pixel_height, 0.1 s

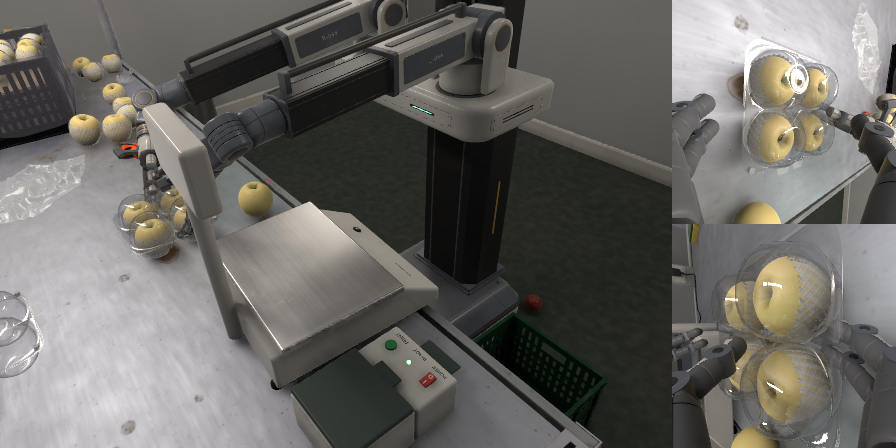R -484 608 966, 11 59 -80, -38 77 51, 65, tips 0 -41 145, 12 44 147, -12 39 147. L -376 536 819, -67 69 29, -43 -67 61, 113, tips 0 66 145, 12 -64 147, -12 -64 147. Camera 681, -5 60 80, 100 8 0

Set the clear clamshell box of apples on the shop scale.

R152195073501500501486t500510499i500495500m500495500 L172204140502500501492t500492500i500505500m500505500
